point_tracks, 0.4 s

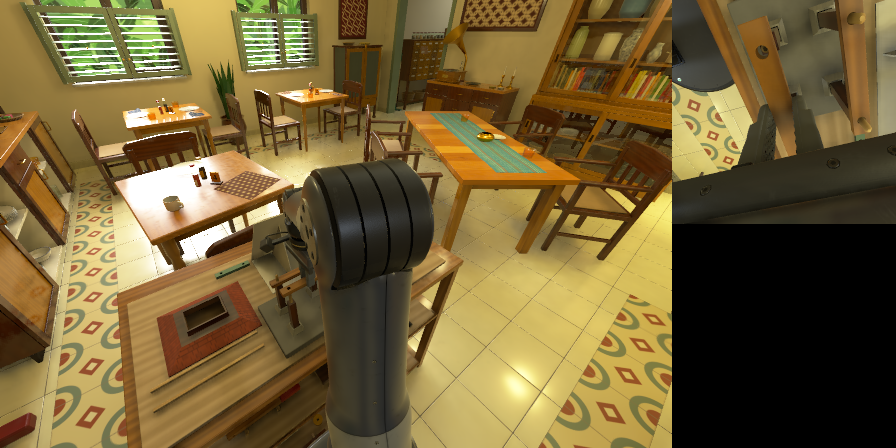R -73 140 682, 0 81 59, -59 -48 65, 19. Base. Camera 719, 0 -81 -59
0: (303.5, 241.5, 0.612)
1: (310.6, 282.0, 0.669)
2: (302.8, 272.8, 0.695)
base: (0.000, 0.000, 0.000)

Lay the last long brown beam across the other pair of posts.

0: (304.5, 248.1, 0.624)
1: (309.5, 284.9, 0.688)
2: (305.5, 280.2, 0.701)
